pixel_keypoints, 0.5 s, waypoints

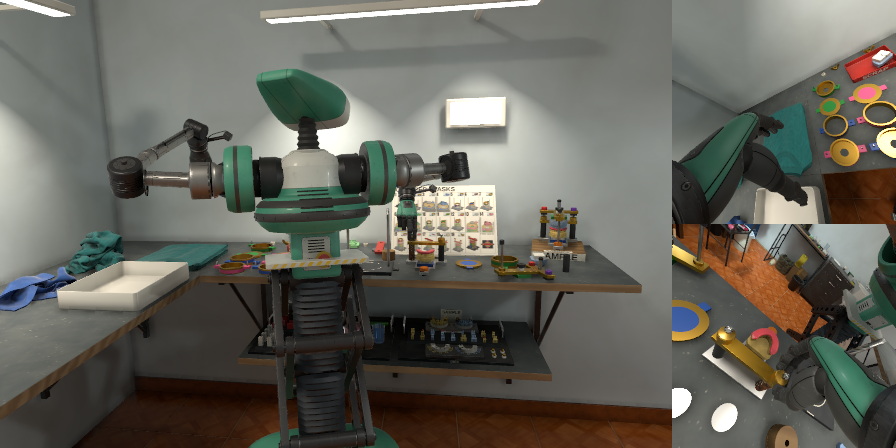R 286 46 1928, 3 98 19, -10 19 -98, 21, tips 14 29 124, 23 66 126, 5 64 125, -10 43 56, -22 42 51. L -458 -141 1817, 2 98 18, 16 18 -97, 96, tips 15 12 123, 21 -106 124, 4 -106 125, -13 -107 122, -28 -104 102. Base. Camera 523, -3 -98 -19

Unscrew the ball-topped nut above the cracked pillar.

R575465497581511493568514503t501493500i500506500m501506500r500496505l501498506 L369389500 B500500500
